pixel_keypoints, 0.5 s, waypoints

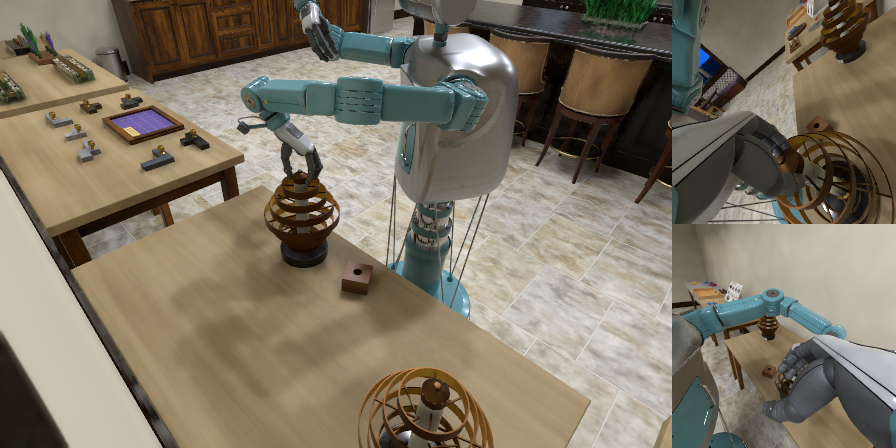R -13 -479 1097, 55 75 37, -28 58 -76, 46, tips 15 16 125, 21 77 126, 4 77 126. L -91 -122 1016, 0 79 61, -93 -22 29, 34, tips 16 -20 125, 22 -69 126, 4 -69 125. Base. Camera 1542, 1 -79 -61

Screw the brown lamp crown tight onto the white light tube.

R470182500498237503491248497t500500500i500500500m500500500 L462363501451429490477426513t499504500i499490499m500493500 B500500500
